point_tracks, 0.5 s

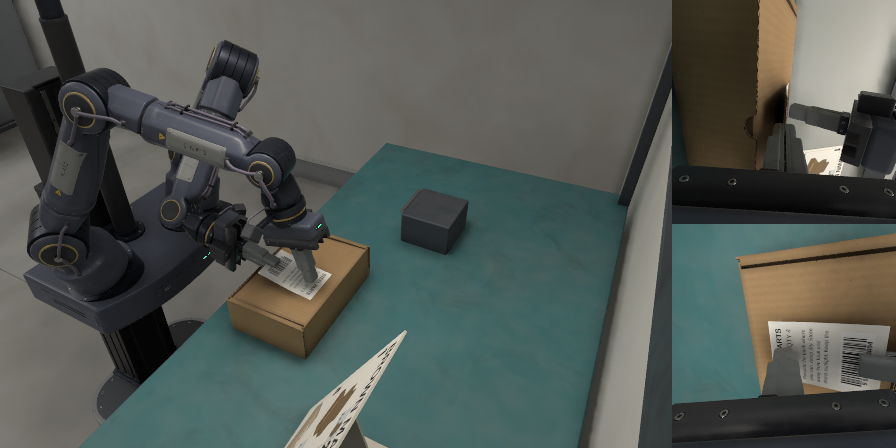R -47 91 935, 26 85 47, -83 -5 55, 0. L -119 73 973, 86 42 -29, 14 -73 -67, 0. Base. Camera 724, -4 -80 -59
0: (288.7, 217.1, 0.880)
1: (313.4, 274.1, 0.930)
2: (304.5, 273.0, 0.941)
10: (220.7, 234.6, 1.008)
11: (271.9, 258.3, 0.967)
12: (271.3, 265.6, 0.980)
base: (0.000, 0.000, 0.000)

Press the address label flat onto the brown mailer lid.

0: (289.4, 224.8, 0.889)
1: (313.8, 280.9, 0.939)
2: (305.0, 279.7, 0.951)
10: (220.6, 234.3, 1.008)
11: (271.9, 255.8, 0.963)
12: (271.0, 267.4, 0.984)
